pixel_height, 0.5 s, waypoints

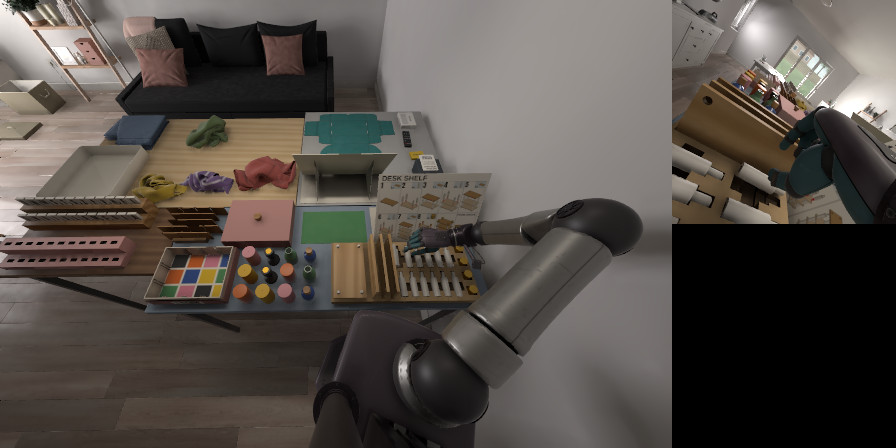R 269 740 350, -53 85 1, -85 -53 2, 16, tips 15 25 125, 15 68 126, 6 43 74, -10 40 66, -22 39 60. Camera 868, 0 84 54, 100 0 0

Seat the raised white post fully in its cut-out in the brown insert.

R402253076500500504501t500500500i499500500m500500500r500500500l500500501
